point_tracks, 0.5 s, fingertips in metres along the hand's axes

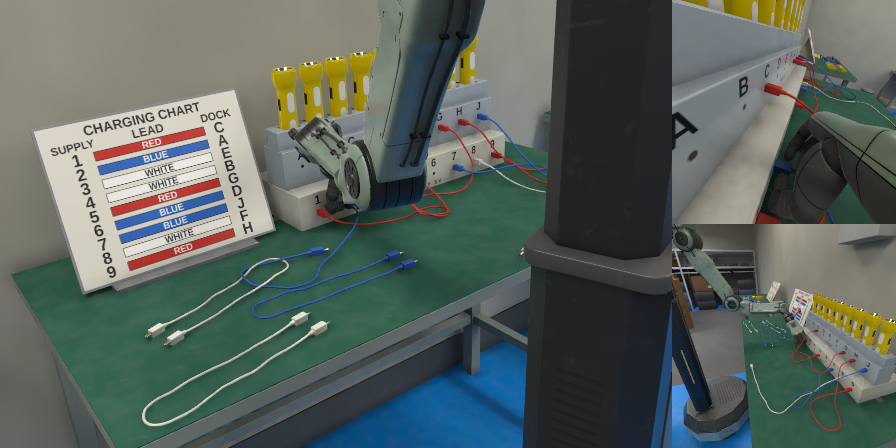R 28 -33 1503, -14 72 68, 85 -26 46, 13, tips 22 34 128, 23 79 130, 8 53 85, -14 50 76. Base. Camera 599, -7 -91 -40
0: (356.7, 165.0, 1.422)
1: (341.4, 209.9, 1.495)
2: (354.0, 206.2, 1.510)
3 thumb: (0.022, 0.034, 0.128)
4 index: (0.023, 0.079, 0.130)
5 middle: (0.008, 0.053, 0.085)
6 ring: (-0.014, 0.050, 0.076)
base: (0.000, 0.000, 0.000)

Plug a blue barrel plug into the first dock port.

0: (358.4, 157.1, 1.405)
1: (341.7, 203.2, 1.478)
2: (357.0, 198.8, 1.495)
3 thumb: (0.022, 0.030, 0.128)
4 index: (0.022, 0.084, 0.130)
5 middle: (0.008, 0.053, 0.088)
6 ring: (-0.014, 0.048, 0.079)
